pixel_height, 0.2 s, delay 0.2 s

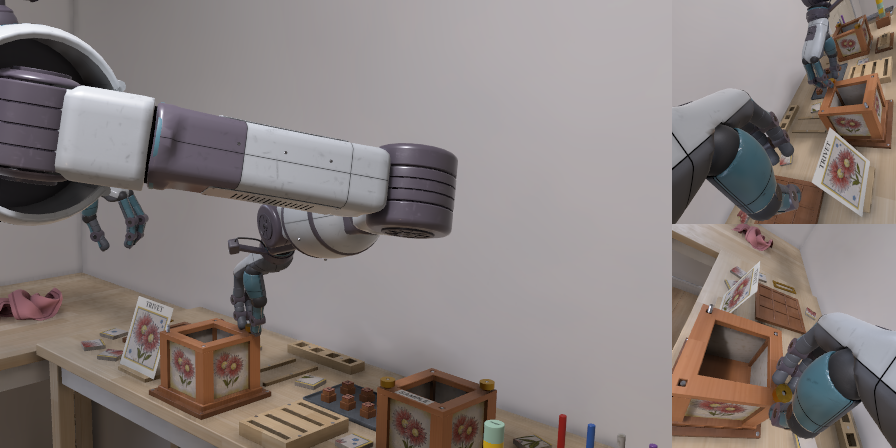R -154 500 1628, -1 100 2, -42 -2 91, 22, tips 22 37 153, 34 79 154, 9 78 154. L -462 381 1821, 17 98 -1, -98 17 7, 36, tips 22 -30 153, 34 -86 155, 9 -86 154. Base. Camera 652, 0 18 98, 100 -2 0

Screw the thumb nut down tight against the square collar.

R250322152499532500495t500506500i499500500m500501500 L116239271500500500501t500500500i500501500m500500500
